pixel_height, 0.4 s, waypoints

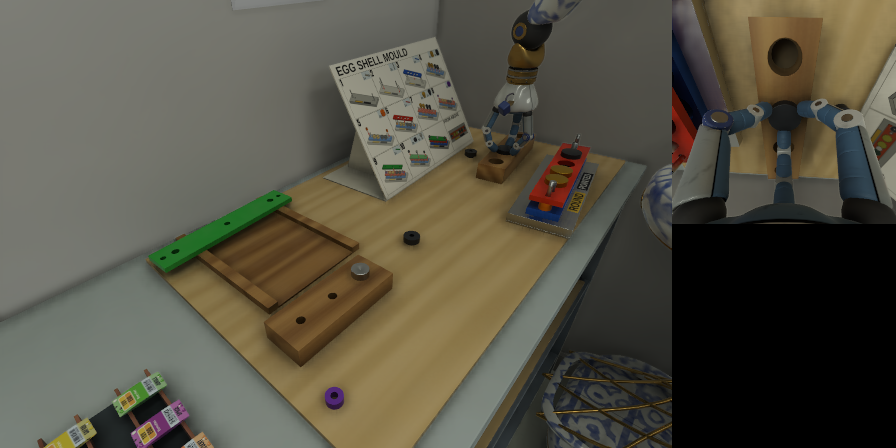R 392 363 857, 0 100 0, -39 0 92, 33, tips 0 -24 146, 22 13 146, -21 12 146. Base. Camera 425, -3 55 83, 100 5 0

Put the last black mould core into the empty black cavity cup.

R509132094500502500485t500510496i487492494m513492494
